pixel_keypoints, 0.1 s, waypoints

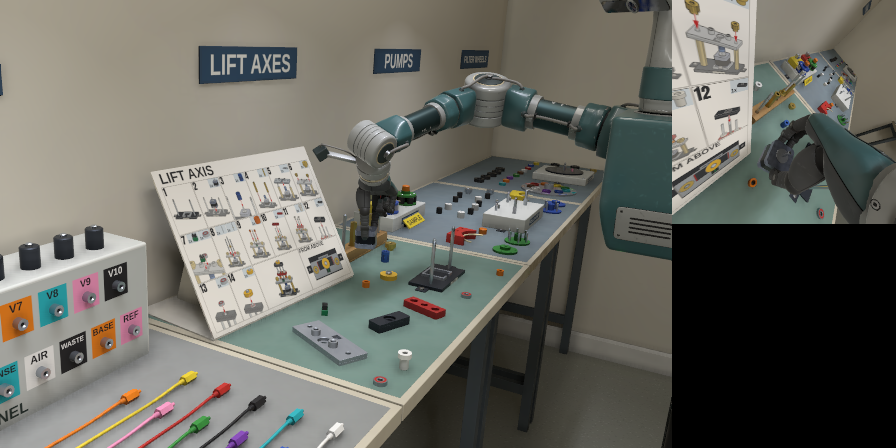R 65 11 1401, -4 96 27, 20 -25 95, 38, tips 15 20 124, 24 72 126, 6 73 125, -10 43 56, -22 42 51. Base. Camera 504, 5 -96 -27

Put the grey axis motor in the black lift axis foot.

R539427511533515517539507505t501512498i499493499m500495499r500500500l500500500 B500500500
